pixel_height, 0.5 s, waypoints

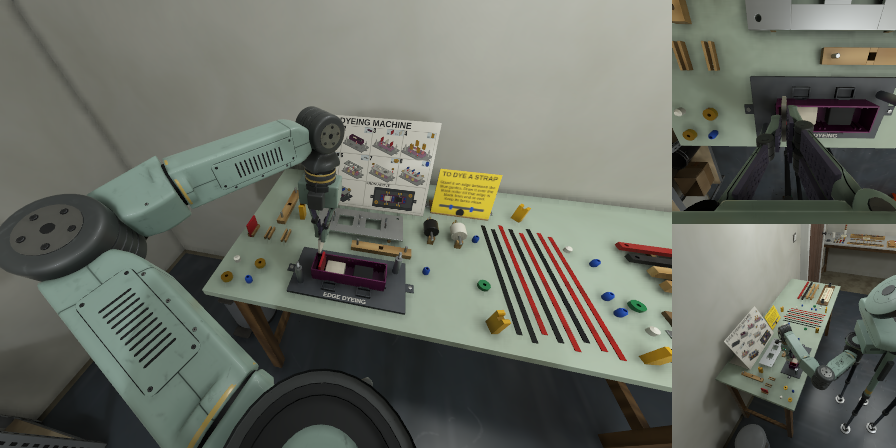R -36 419 406, -2 100 -6, 98 1 -20, 5. Base. Camera 552, 0 70 72, 100 0 0

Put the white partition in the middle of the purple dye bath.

R350246127497500500495 B500500500
